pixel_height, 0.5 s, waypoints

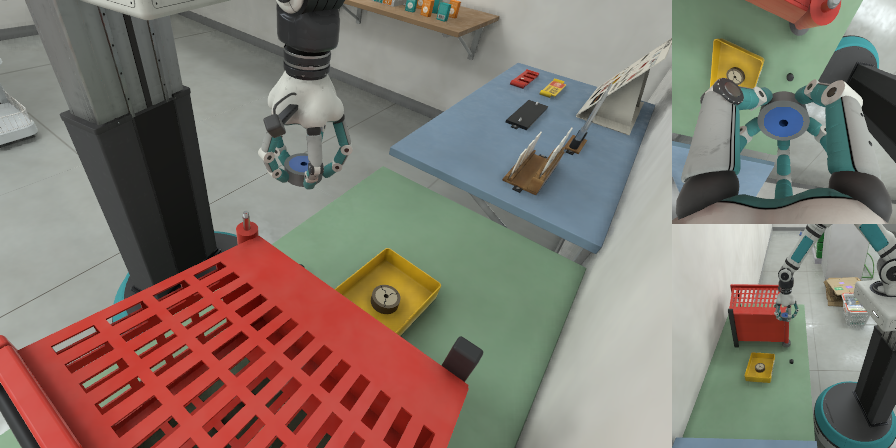R -20 335 493, 1 100 0, -30 0 95, 53, tips 0 -36 146, 33 -11 146, 20 28 146, -21 27 146, -33 -11 146. Base. Camera 658, 6 67 74, 100 -9 0

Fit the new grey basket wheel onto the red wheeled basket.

R248187338500500501486t500515494i479507491m487482491r512482491l521505491 B500500500
